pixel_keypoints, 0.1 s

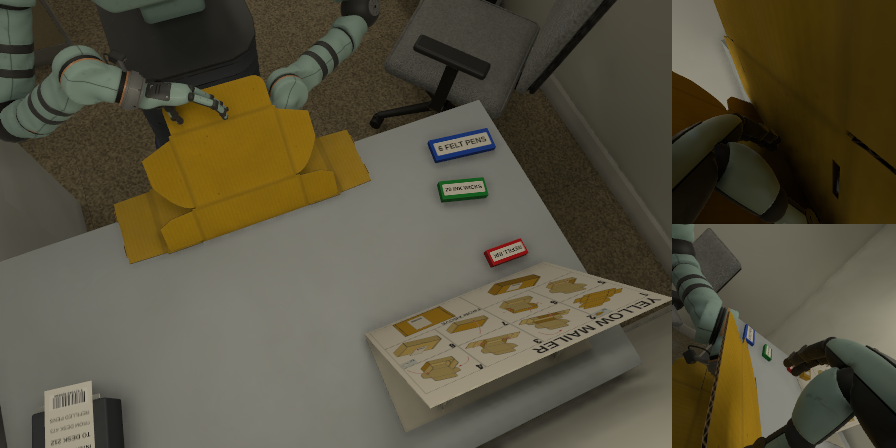R -253 -203 901, 35 33 87, 94 -11 -34, 81, tips 13 -9 103, 18 89 104, 3 89 105. L -132 -85 1048, 35 91 23, 91 -39 15, 81, tips 13 11 103, 14 -91 103, 4 -89 106. Base. Camera 1760, 6 -37 -93

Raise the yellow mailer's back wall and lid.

R321284478343348482389334480t501503501i500500500m500499500 L419364500459429502421454504t501499500i506509503m500500500 B500500500
